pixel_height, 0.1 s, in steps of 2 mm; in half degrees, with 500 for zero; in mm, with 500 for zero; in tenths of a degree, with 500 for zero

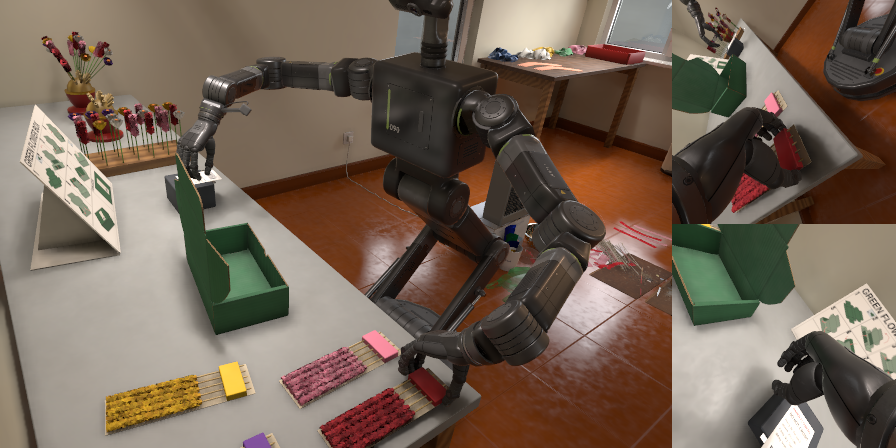R -328 537 1174, 0 100 0, -50 0 -87, 21, tips 15 29 124, 21 65 125, 4 65 125, -13 66 121, -27 68 109. L 206 650 588, -15 98 -9, 54 0 -84, 66, tips 15 -8 125, 21 -89 126, 4 -89 125, -13 -89 122, -27 -85 109. Base. Camera 1439, 3 50 87, 100 -6 0

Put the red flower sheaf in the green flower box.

R201172451500500500501t500500500i500500500m500499499r500500500l500500500 L436361420497500504485t500481498i500511500m500508499r500502500l500499500 B500500500
